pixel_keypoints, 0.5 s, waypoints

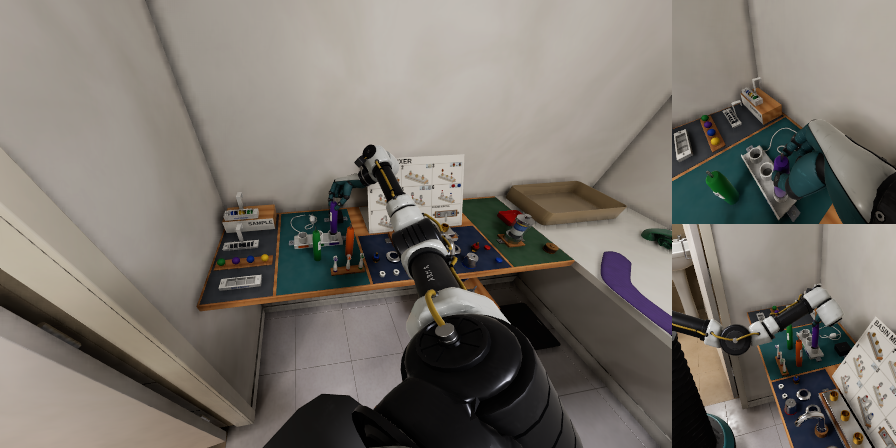R -8 -69 803, -44 86 24, -66 -49 57, 8, tips 15 30 124, 15 62 126, 7 45 62, -10 42 56, -22 42 51. Base. Head -44 39. Camera 636, 1 -77 -64

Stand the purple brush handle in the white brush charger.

R511437525498482530495479522t502520493i503481493r500499500l500500500 B500500500 E501500
